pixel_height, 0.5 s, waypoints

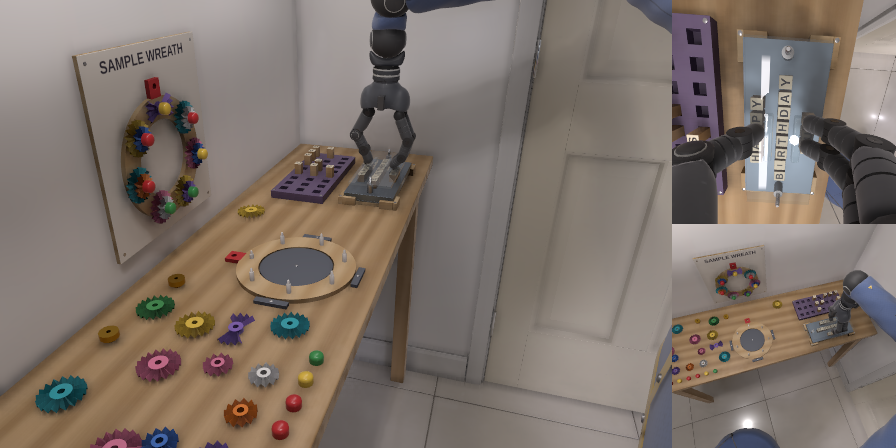R 109 407 1171, -1 100 0, 96 1 -29, 42, tips 0 -34 177, 15 31 178, -15 31 178. Base. Camera 478, 0 45 89, 100 0 0

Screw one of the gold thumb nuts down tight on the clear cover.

R376146103500508501477t500516496i500488497m500488497 B500500500
